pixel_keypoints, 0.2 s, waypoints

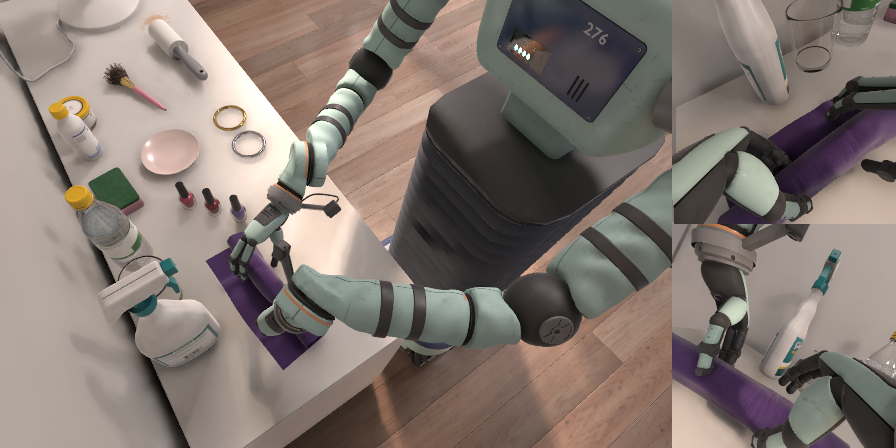R -136 77 738, -15 87 48, -70 24 -67, 54, tips 13 6 104, 18 72 106, 3 72 105. L -89 140 712, 11 -6 99, 73 -67 -13, 29, tips 14 -15 105, 17 -57 106, 3 -56 106. Base. Camera 718, 2 -48 -88

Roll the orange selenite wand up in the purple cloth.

R427474500438555498406574503t500502500i500498500m500497500 L428652500455610502440630499t500479495i500514496m500507498
